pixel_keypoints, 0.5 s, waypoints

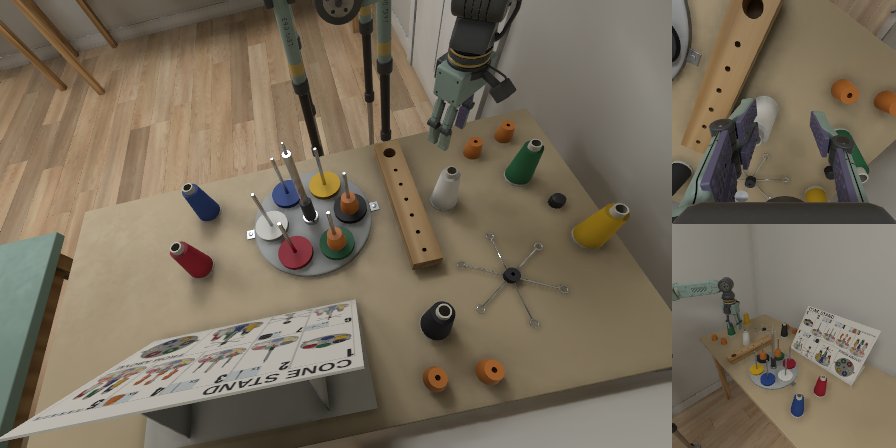R 224 -186 632, 12 48 87, 75 -61 24, 54. Base. Camera 646, -13 -48 -87

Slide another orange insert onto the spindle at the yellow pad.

R664275628636361610657334607 B500500500
